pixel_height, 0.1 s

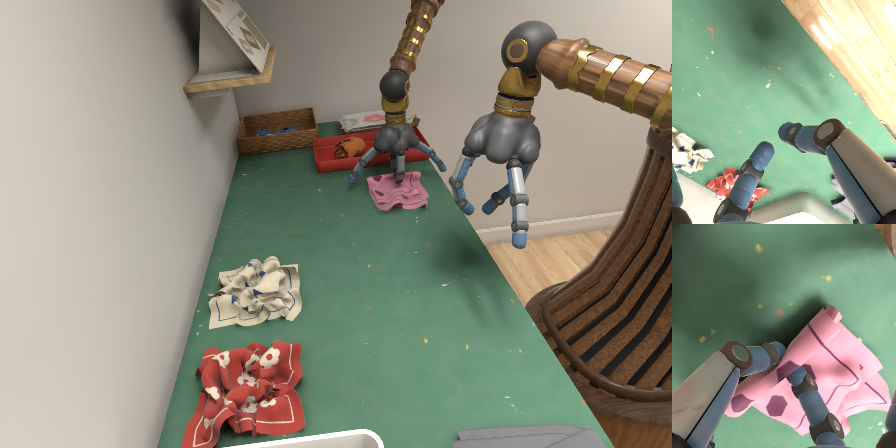R 125 620 1237, 0 100 1, 9 1 -100, 0, tips 0 -11 180, 140 0 160, 0 8 175, -140 0 161. L 237 445 736, -18 98 -1, 98 18 9, 15, tips 0 5 177, 140 0 161, 0 -29 179, -140 0 160. Base. Camera 644, -5 52 85, 99 10 0

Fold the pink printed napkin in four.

R397178021503500500500t500508496i499500501m500486491r500500500 L484206199500500500499t500499499i500500500m500500500r500500500 B500500500
